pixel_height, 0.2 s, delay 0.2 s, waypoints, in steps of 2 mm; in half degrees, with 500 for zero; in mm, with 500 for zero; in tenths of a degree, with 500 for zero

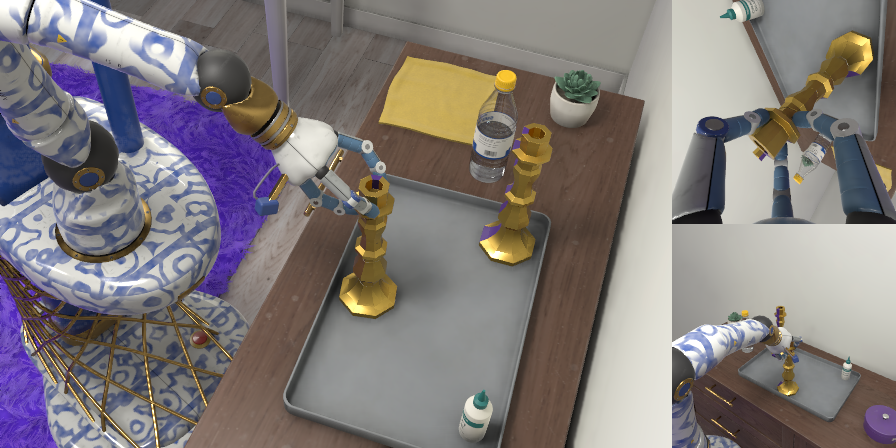R 40 810 702, 71 69 -15, -19 39 90, 36, tips 0 -28 146, 18 10 145, -28 11 146. Base. Camera 1835, 0 77 63, 100 0 0

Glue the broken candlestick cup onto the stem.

R364199513501499501499t500499500i501500500m499500500 B500500500
